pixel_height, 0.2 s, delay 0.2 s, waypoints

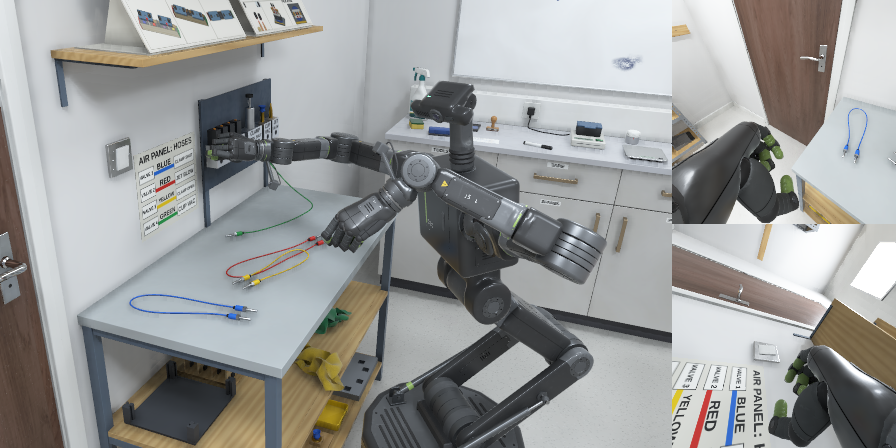R -343 485 1584, -99 14 4, -10 -44 -89, 14, tips 17 27 106, 17 68 107, 6 43 74, -10 40 66, -21 39 59. L 30 510 1094, -29 88 38, 80 0 60, 13, tips 17 -27 106, 17 -67 107, 6 -44 74, -10 -40 66, -22 -39 59. Base. Camera 792, 2 39 92, 100 -4 0

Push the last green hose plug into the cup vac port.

R210182211430529441499t500500500i500500500m500500500r500500500l500500500 L340242283500500500501t500500500i500500500m500500500r500500499l501501500 B500500501
